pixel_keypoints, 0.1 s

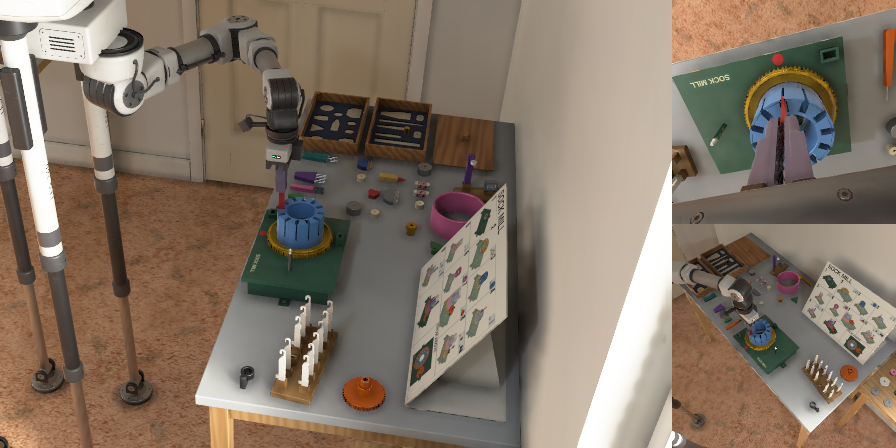R -120 -85 1929, -4 81 59, 15 -58 80, 4. Base. Camera 1272, 5 -80 -59

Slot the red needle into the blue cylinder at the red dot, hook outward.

R445374502444447503446441501 B500500500
